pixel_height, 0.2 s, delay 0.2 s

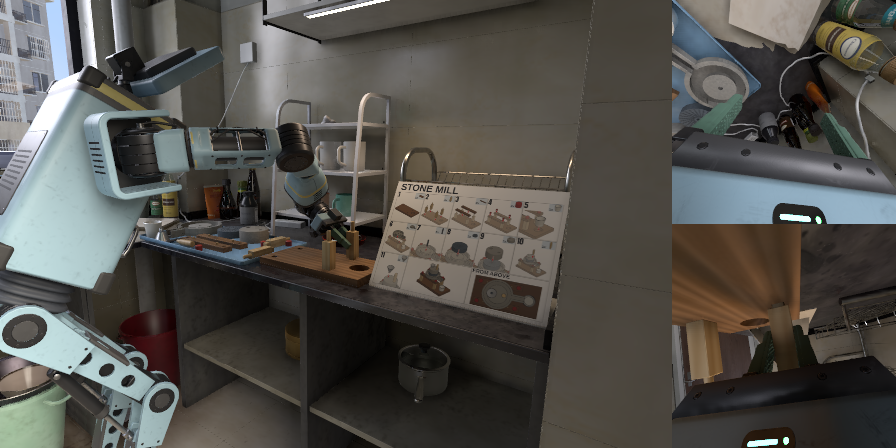R 45 291 1174, 66 57 -49, 59 1 81, 27. L -705 83 1713, 17 91 38, -14 -36 92, 110. Base. Camera 363, 0 19 98, 100 -1 0

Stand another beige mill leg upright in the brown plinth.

R349246061501500503473 L169163280
